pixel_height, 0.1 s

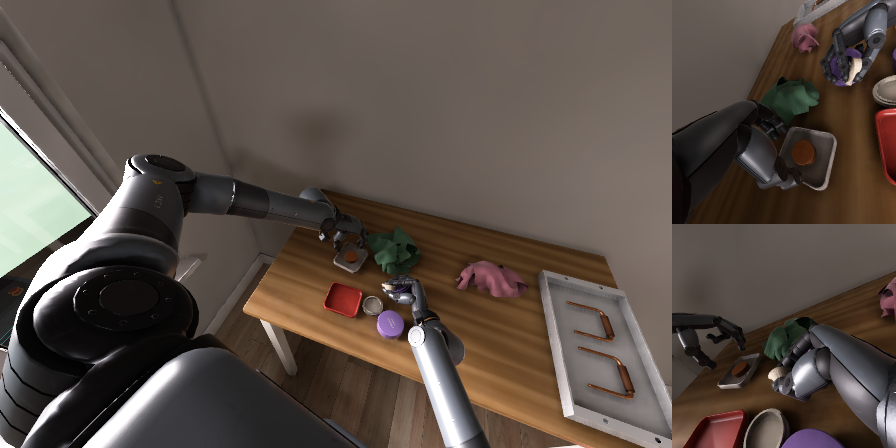R 160 684 392, -72 44 54, 57 -6 82, 14, tips 17 31 124, 24 49 124, 6 75 124, -14 43 56. L 44 657 525, -1 100 0, -95 -1 -30, 60, tips 17 -8 124, 27 -85 125, 6 -85 125, -13 -40 66. Camera 721, 0 73 69, 100 0 0

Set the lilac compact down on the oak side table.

R388286034500500500487t502519494i499491496m500495499r500500500 L349244064500500500499t500500500i500500500r500500500
